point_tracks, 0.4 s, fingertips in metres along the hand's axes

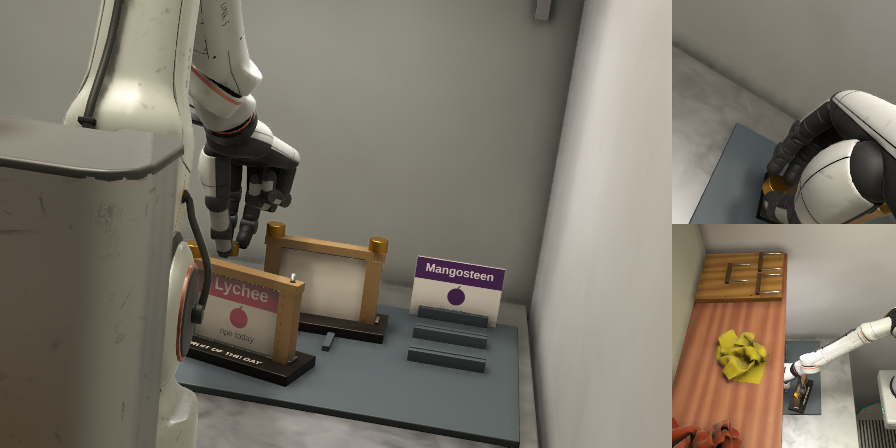R -141 17 1489, -9 92 37, 28 -34 90, 17, tips 21 48 176, 34 86 178, 9 85 178, -14 60 80, -31 59 73. Base. Camera 563, 12 -96 -27
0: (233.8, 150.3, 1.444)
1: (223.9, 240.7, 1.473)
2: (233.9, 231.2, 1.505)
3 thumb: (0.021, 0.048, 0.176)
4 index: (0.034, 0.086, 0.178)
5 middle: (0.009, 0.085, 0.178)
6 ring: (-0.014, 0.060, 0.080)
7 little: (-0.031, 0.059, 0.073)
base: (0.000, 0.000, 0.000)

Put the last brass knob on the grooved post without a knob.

0: (239.3, 145.8, 1.433)
1: (230.5, 234.9, 1.468)
2: (234.7, 228.8, 1.488)
3 thumb: (0.022, 0.061, 0.173)
4 index: (0.033, 0.080, 0.176)
5 middle: (0.008, 0.079, 0.175)
6 ring: (-0.014, 0.061, 0.079)
7 little: (-0.030, 0.059, 0.072)
